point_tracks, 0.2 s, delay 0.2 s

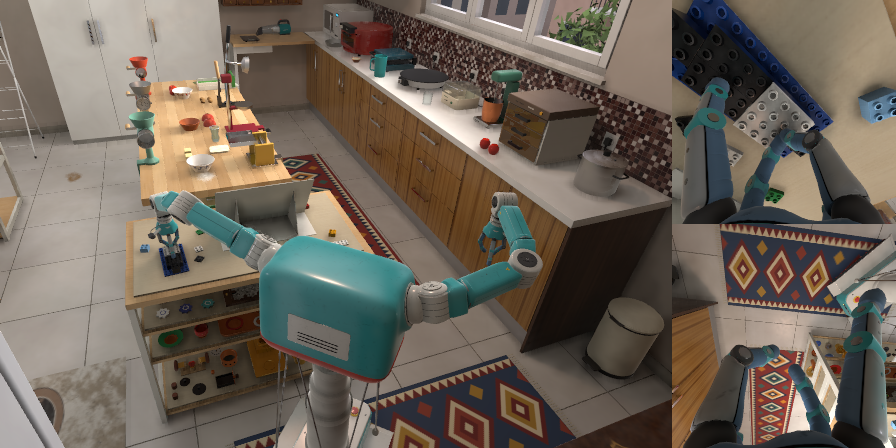R 573 99 1677, -5 82 57, -95 -22 23, 19, tips 0 -16 123, 92 0 112, 0 16 123, -96 0 109. L -689 87 1869, -4 82 57, -91 21 -37, 0, tips 0 3 122, 77 0 121, 0 -4 121, -80 0 120. Base. Camera 1202, 4 -83 -56
0: (496.7, 223.3, 1.609)
1: (493.8, 250.8, 1.673)
2: (483.2, 248.4, 1.682)
3: (0.000, -0.016, 0.123)
4: (0.092, 0.000, 0.112)
5: (0.000, 0.016, 0.123)
6: (-0.096, 0.000, 0.109)
10: (164.3, 220.3, 1.800)
11: (167.0, 244.6, 1.866)
12: (172.0, 243.5, 1.873)
13: (0.000, 0.003, 0.122)
14: (0.077, 0.000, 0.121)
15: (0.000, -0.004, 0.121)
16: (-0.080, 0.000, 0.120)
base: (0.000, 0.000, 0.000)

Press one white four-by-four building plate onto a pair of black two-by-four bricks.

0: (495.7, 222.5, 1.610)
1: (493.0, 250.1, 1.674)
2: (482.4, 247.7, 1.683)
4: (0.096, 0.000, 0.108)
5: (0.000, 0.017, 0.124)
10: (164.2, 219.4, 1.800)
11: (166.8, 244.0, 1.864)
12: (171.9, 242.9, 1.871)
13: (0.000, -0.010, 0.114)
14: (0.075, 0.000, 0.122)
15: (0.000, 0.015, 0.110)
16: (-0.078, 0.000, 0.121)
